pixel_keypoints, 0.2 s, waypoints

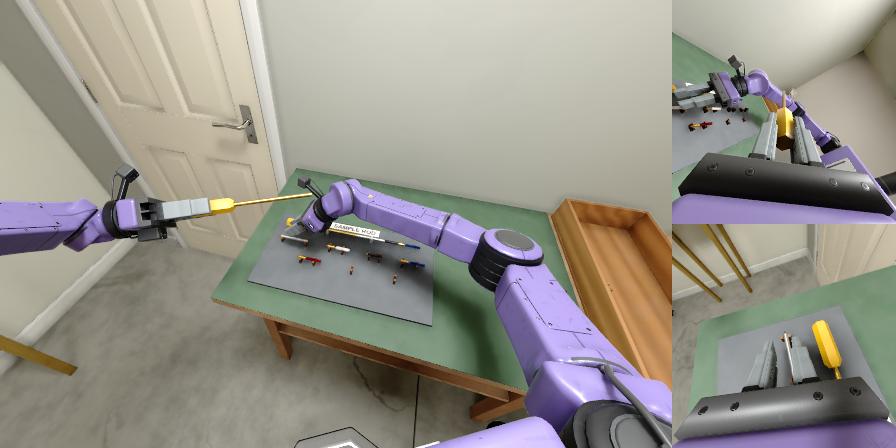R -120 11 761, -70 35 63, 32 -63 71, 24. L -240 -31 498, 98 -15 14, 14 -4 -99, 22. Base. Head -12 47. Camera 639, 0 -68 -73

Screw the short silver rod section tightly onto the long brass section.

R485486510454518513460501510 L300488499368467528372480472 B500500500
